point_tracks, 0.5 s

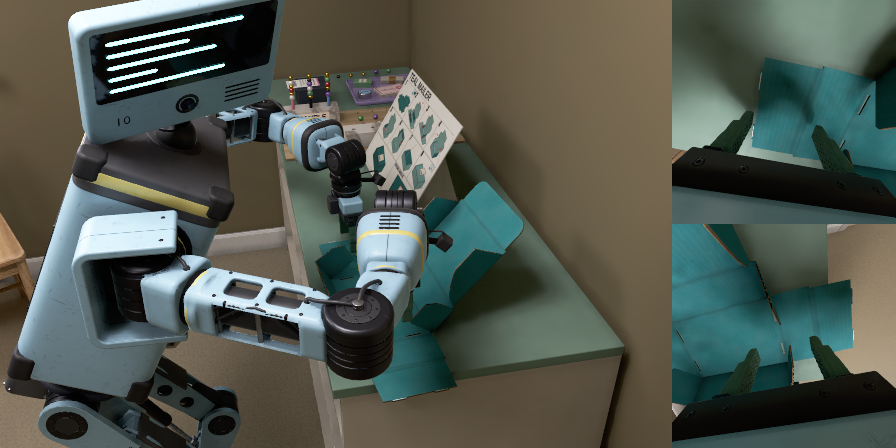R 121 147 1283, 9 82 56, 23 53 -81, 70. L 31 32 1615, 5 87 49, 23 47 -85, 82. Base. Camera 918, -5 -85 -53
0: (396.7, 250.0, 1.215)
1: (391.9, 286.2, 1.320)
2: (406.4, 316.0, 1.246)
10: (346.1, 191.7, 1.556)
11: (353.5, 247.3, 1.572)
12: (342.7, 226.5, 1.659)
base: (0.000, 0.000, 0.000)

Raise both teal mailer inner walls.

0: (413.6, 305.0, 1.166)
1: (402.8, 335.2, 1.278)
2: (422.4, 377.3, 1.188)
10: (347.3, 199.6, 1.573)
11: (355.5, 255.2, 1.587)
12: (343.9, 232.2, 1.680)
